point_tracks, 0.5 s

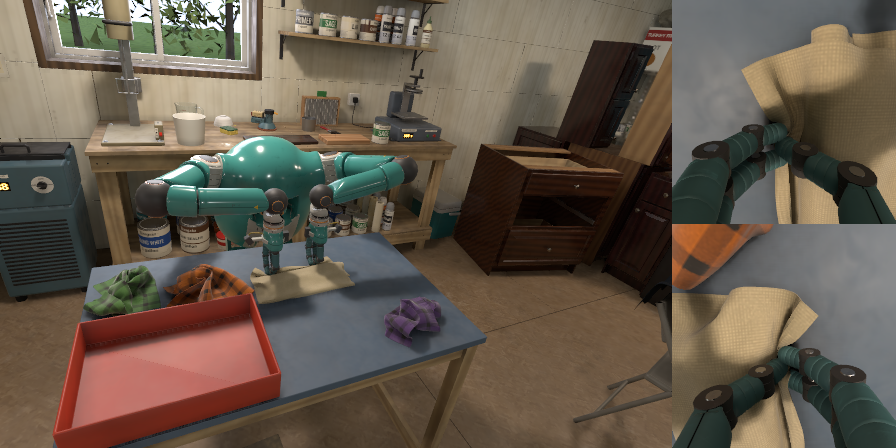R -197 142 1132, -12 88 47, -41 -47 78, 0, tips 0 -5 145, 12 3 147, -12 5 147. L -70 124 1202, -12 88 47, 40 47 -78, 0, tips 0 1 141, 12 -6 144, -12 -3 143. Base. Camera 689, 11 -88 -46
0: (272.2, 235.7, 1.076)
1: (271.5, 271.2, 1.124)
2: (269.7, 267.4, 1.140)
3: (0.000, -0.005, 0.145)
4: (0.012, 0.003, 0.147)
5: (-0.012, 0.005, 0.147)
10: (317.0, 229.1, 1.145)
11: (314.6, 262.8, 1.194)
12: (312.5, 259.4, 1.209)
13: (0.000, 0.001, 0.141)
14: (0.012, -0.006, 0.144)
15: (-0.012, -0.003, 0.143)
base: (0.000, 0.000, 0.000)

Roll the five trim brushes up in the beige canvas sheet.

0: (272.4, 230.0, 1.068)
1: (271.7, 266.1, 1.116)
2: (269.9, 262.4, 1.132)
3: (0.000, 0.019, 0.131)
4: (0.012, -0.016, 0.137)
5: (-0.012, -0.013, 0.137)
10: (317.4, 223.8, 1.137)
11: (315.0, 257.9, 1.186)
12: (312.8, 254.6, 1.201)
13: (0.000, -0.010, 0.134)
14: (0.012, 0.007, 0.138)
15: (-0.012, 0.007, 0.138)
